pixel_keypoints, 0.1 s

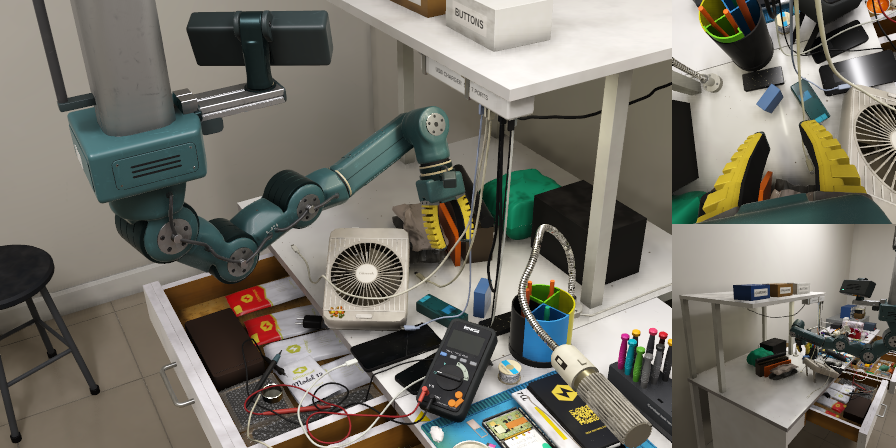R 228 36 1620, 24 96 14, -89 27 -36, 43. Base. Camera 1006, -6 -85 -52

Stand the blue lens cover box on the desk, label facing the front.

R618452500636536505609543514 B500500500
